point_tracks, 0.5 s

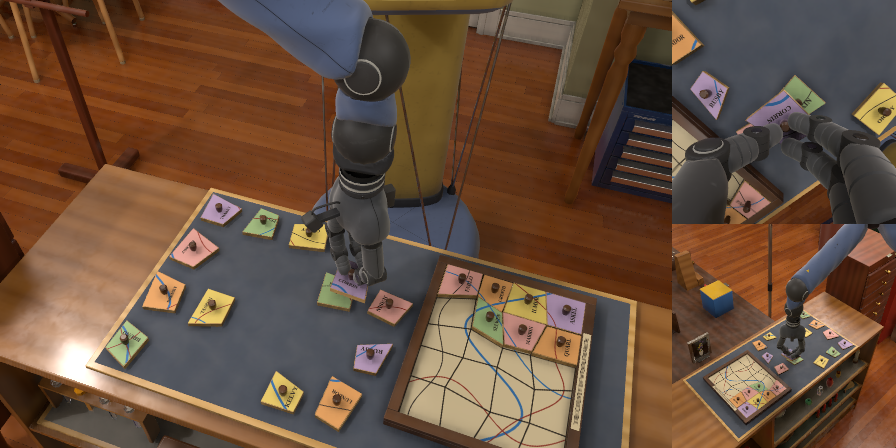R 32 66 971, -1 67 74, -41 -68 61, 1, tips 0 -13 175, 15 13 178, -15 8 176. Base. Camera 1646, 0 -68 -74
0: (359.1, 212.6, 0.882)
1: (359.3, 271.8, 0.964)
2: (353.4, 261.9, 0.977)
3: (0.000, -0.013, 0.175)
4: (0.015, 0.013, 0.178)
5: (-0.015, 0.008, 0.176)
base: (0.000, 0.000, 0.000)

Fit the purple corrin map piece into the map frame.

0: (420.0, 223.8, 0.868)
1: (419.1, 279.5, 0.954)
2: (405.8, 276.7, 0.958)
3: (0.000, -0.011, 0.175)
4: (0.015, 0.008, 0.176)
5: (-0.015, 0.010, 0.176)
